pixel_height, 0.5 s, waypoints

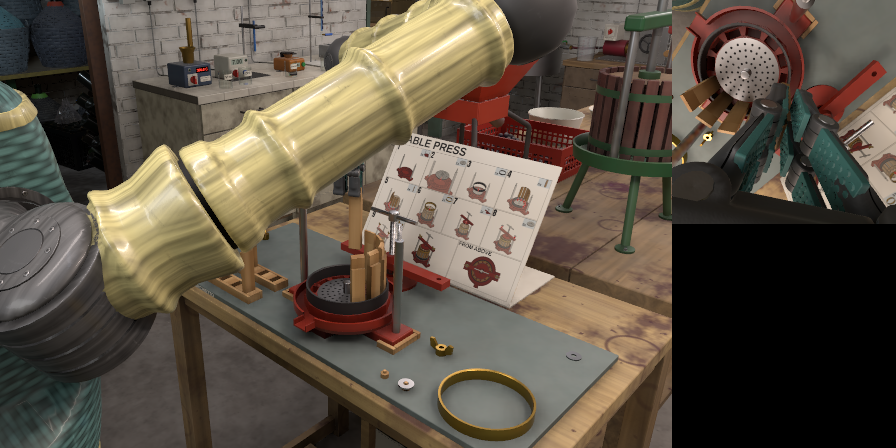R 22 395 1120, 0 100 0, 32 0 95, 6. Base. Camera 652, 0 39 92, 100 0 0

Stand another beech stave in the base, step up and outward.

R347211206500493500494 B500500500
